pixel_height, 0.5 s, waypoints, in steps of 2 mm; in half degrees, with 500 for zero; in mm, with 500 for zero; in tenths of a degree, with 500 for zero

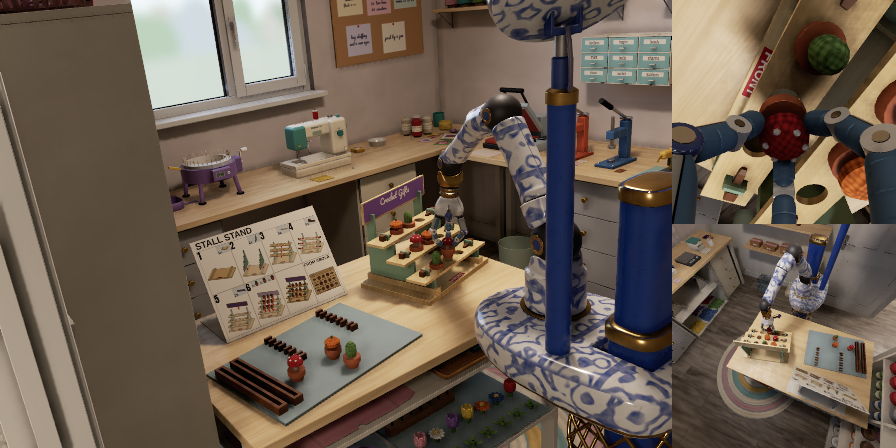R 274 724 1799, -6 100 5, -75 -8 65, 33, tips 0 -25 146, 22 12 146, -21 12 146. Base. Camera 1661, -3 33 94, 99 10 0

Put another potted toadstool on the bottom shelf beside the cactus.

R446241465495500498486t500511496i487491494m513492494 B500500500
